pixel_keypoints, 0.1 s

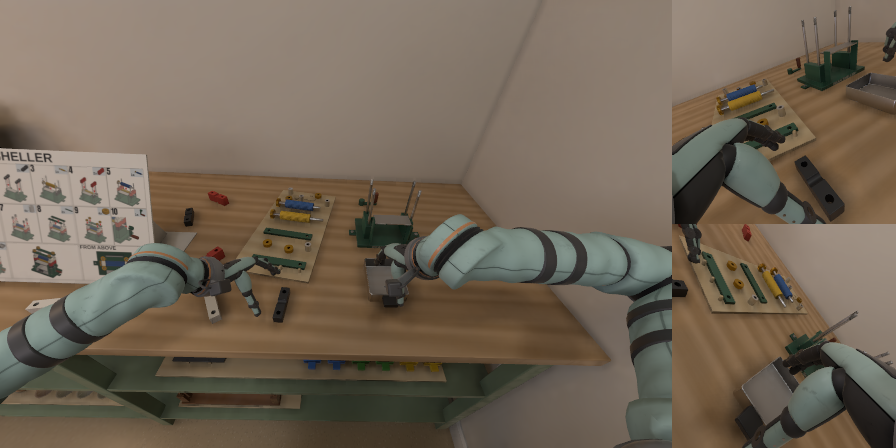R 108 113 459, -4 78 63, -24 -62 75, 81, tips 13 -10 103, 20 89 104, 6 90 105. L -146 138 476, 46 73 50, -14 62 -77, 81, tips 13 10 103, 20 -89 104, 6 -89 105. Base. Camera 476, 4 -78 -63

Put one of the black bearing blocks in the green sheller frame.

R565516499t500500500i500500500m500500500 L391544513420633513438572511i500500500m499500500 B500500500
